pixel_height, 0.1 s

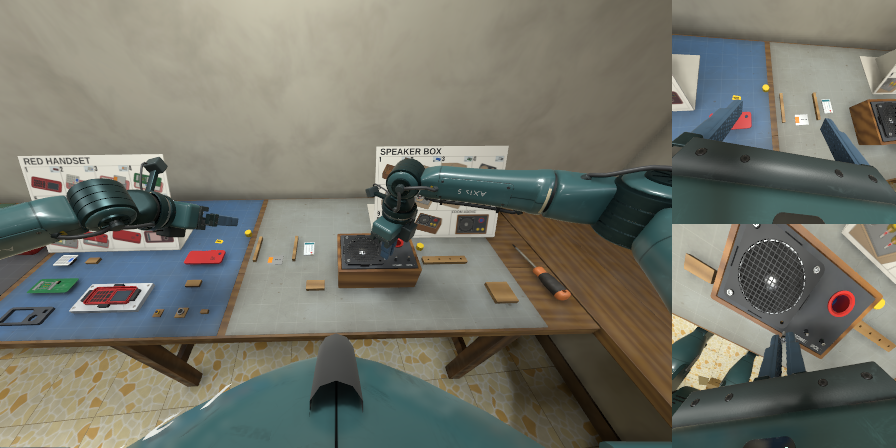R 128 434 362, -2 100 -2, 69 2 72, 8. L -297 351 397, 19 71 68, 97 -3 -25, 110. Base. Head 0 43. Camera 569, 0 68 73, 100 0 0

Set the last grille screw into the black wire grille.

R382249133501500499492 L210217217 B500500500
